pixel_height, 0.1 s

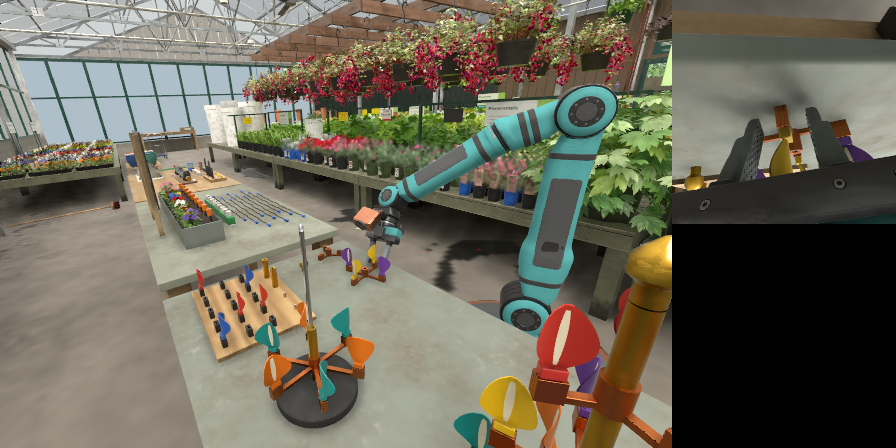R 109 486 923, -34 81 -48, 80 -1 -59, 43. Base. Camera 509, -2 35 94, 100 5 0

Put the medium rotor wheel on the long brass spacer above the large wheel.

R375261019486501512500
